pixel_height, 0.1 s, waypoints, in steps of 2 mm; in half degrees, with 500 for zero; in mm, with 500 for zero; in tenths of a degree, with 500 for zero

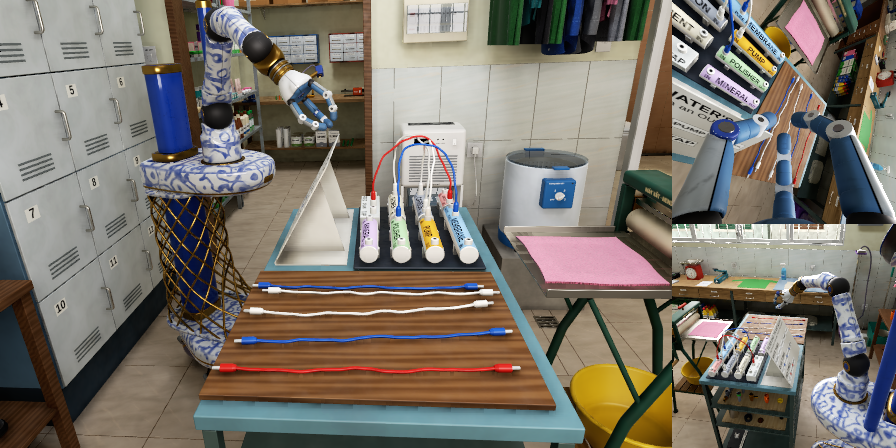R -29 181 1132, 66 69 -30, -5 -36 -93, 21, tips 0 -19 147, 16 9 147, -16 9 147. Base. Camera 1345, -1 37 93, 100 4 0

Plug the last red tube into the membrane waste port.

R326120582500500500501t500500500i500500500m500500500 B505447585
